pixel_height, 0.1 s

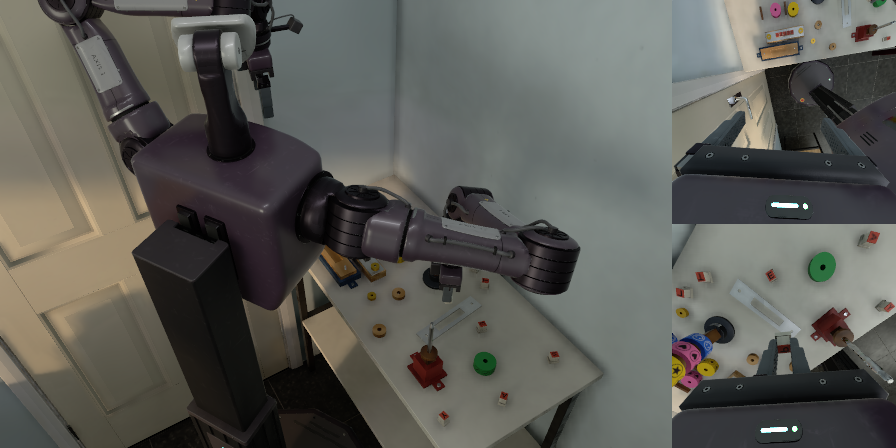R 209 1069 874, -1 100 1, -16 1 -99, 17. L -189 642 1079, 0 100 0, 26 0 -96, 110. Base. Camera 1227, -4 69 73, 100 5 0

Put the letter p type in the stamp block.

R443291161499494499483 L262097585500500500500
